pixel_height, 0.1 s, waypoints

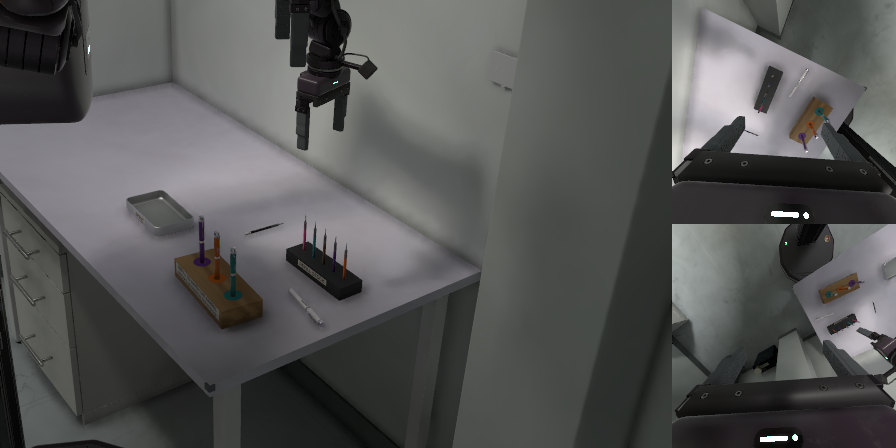R -42 360 1156, 0 100 0, -22 0 98, 110. L 10 641 1509, 0 100 -1, -55 -1 -84, 110. Base. Camera 998, 3 48 87, 100 -6 0

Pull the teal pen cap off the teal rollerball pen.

R289042637500500500500 L308176299488527488500 B500500500
